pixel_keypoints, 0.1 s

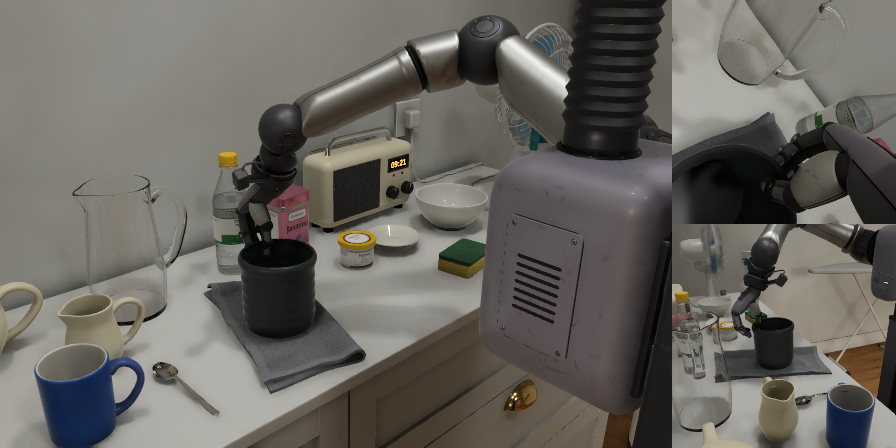R -113 40 991, 17 97 18, -65 -2 76, 12, tips 14 26 104, 19 52 105, 4 50 105, -9 46 101. Camera 516, 0 -93 -38

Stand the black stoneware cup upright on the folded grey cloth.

R410423500437539488415536512t499485500i499516500m500517500r499522501
